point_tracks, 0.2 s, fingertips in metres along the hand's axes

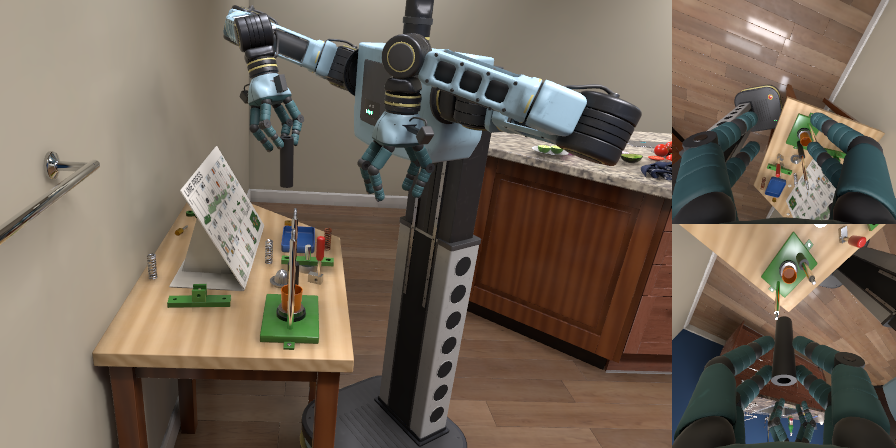R -112 -168 1069, 23 97 11, 70 -25 67, 18, tips 19 -17 131, 19 17 131, -19 18 131, -19 -19 132. L 100 -62 912, -5 92 39, -93 10 -36, 54, tips 18 35 131, 19 -35 131, -19 -36 131, -19 35 131. Base. Camera 1455, 6 -92 -39
0: (265.4, 82.1, 1.055)
1: (272.8, 142.1, 1.056)
2: (287.1, 139.5, 1.081)
3 thumb: (0.019, -0.017, 0.131)
4 index: (0.019, 0.017, 0.131)
5 middle: (-0.019, 0.018, 0.131)
6 ring: (-0.019, -0.019, 0.132)
10: (399.8, 118.4, 0.865)
11: (373.6, 188.8, 0.898)
12: (411.3, 185.7, 0.925)
13 thumb: (0.018, 0.035, 0.131)
14 index: (0.019, -0.035, 0.131)
15 middle: (-0.019, -0.036, 0.131)
16 ring: (-0.019, 0.035, 0.131)
base: (0.000, 0.000, 0.000)

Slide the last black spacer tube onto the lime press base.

0: (268.8, 101.8, 1.027)
1: (278.4, 163.2, 1.029)
2: (291.9, 159.7, 1.056)
3 thumb: (0.019, -0.018, 0.131)
5 middle: (-0.019, 0.001, 0.124)
6 ring: (-0.019, 0.001, 0.124)
10: (400.1, 118.5, 0.865)
11: (373.8, 188.9, 0.898)
12: (411.5, 185.8, 0.925)
15 middle: (-0.019, -0.035, 0.131)
